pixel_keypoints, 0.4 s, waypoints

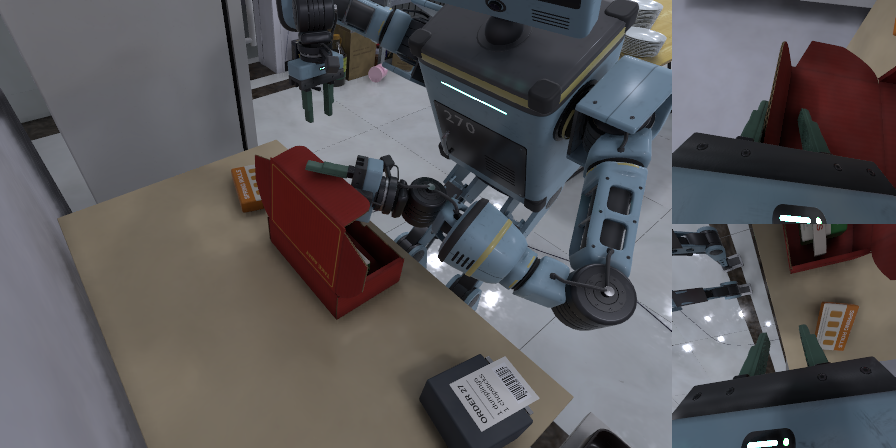R -38 -250 906, 3 76 65, -79 42 -45, 42. L -45 -82 730, -98 -21 -1, -17 77 62, 42. Base. Camera 684, 3 -71 -70

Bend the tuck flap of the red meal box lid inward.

R479252500 L546438470479444482480406481 B500500500
